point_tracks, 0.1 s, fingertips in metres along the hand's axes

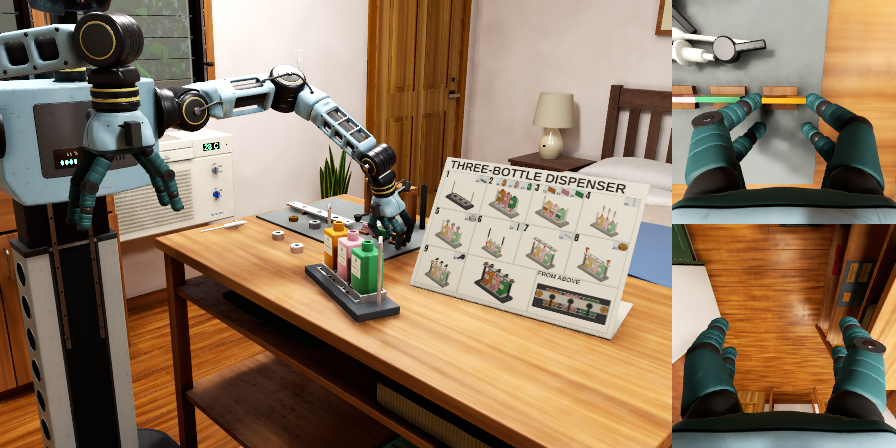R -286 -22 845, -1 95 31, 74 -20 64, 112, tips 19 -66 131, 19 66 131, -19 66 131, -19 -66 131. L 148 37 1581, 22 85 48, 67 23 -71, 42, tips 19 29 131, 19 -30 131, -19 -29 131, -19 28 131. Base. Camera 548, 1 -95 -31
0: (116.7, 118.9, 0.808)
1: (77.0, 216.4, 0.802)
2: (169.4, 198.6, 0.887)
3 thumb: (0.019, -0.066, 0.131)
4 index: (0.019, 0.066, 0.131)
5 middle: (-0.019, 0.066, 0.131)
6 ring: (-0.019, -0.066, 0.131)
10: (384.5, 196.5, 1.523)
11: (401.9, 240.3, 1.559)
12: (384.0, 234.4, 1.603)
13 thumb: (0.019, 0.029, 0.131)
14 index: (0.019, -0.030, 0.131)
15 middle: (-0.019, -0.029, 0.131)
16 ring: (-0.019, 0.028, 0.131)
base: (0.000, 0.000, 0.000)

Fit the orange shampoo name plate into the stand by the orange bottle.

0: (116.6, 118.9, 0.808)
1: (76.9, 216.5, 0.802)
2: (169.3, 198.6, 0.887)
10: (384.5, 196.5, 1.523)
11: (399.5, 239.6, 1.565)
12: (386.3, 235.2, 1.597)
13 thumb: (0.019, 0.021, 0.129)
14 index: (0.019, -0.017, 0.128)
15 middle: (-0.019, -0.017, 0.128)
16 ring: (-0.019, 0.015, 0.127)
